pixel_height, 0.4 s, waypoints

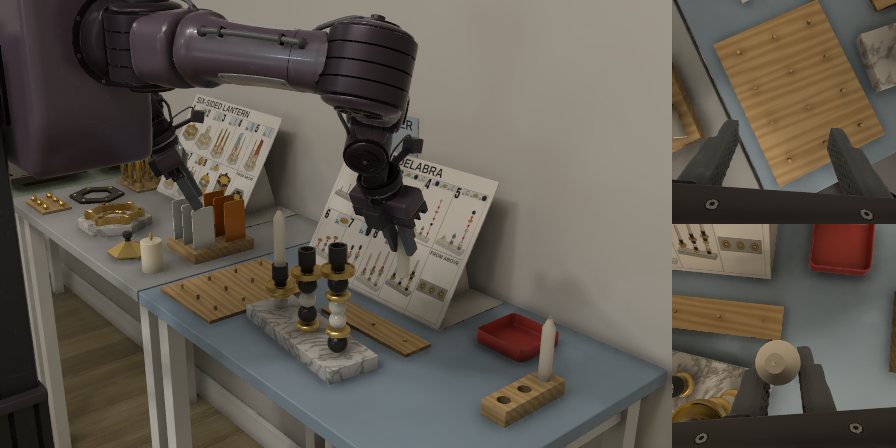R 109 480 1225, 30 89 36, 77 0 -63, 20. L -284 511 1566, 44 90 7, 16 0 -99, 70. Base. Camera 709, 0 34 94, 100 0 0

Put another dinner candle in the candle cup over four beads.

R328215253500477500494 L195197198500500500500 B500500500
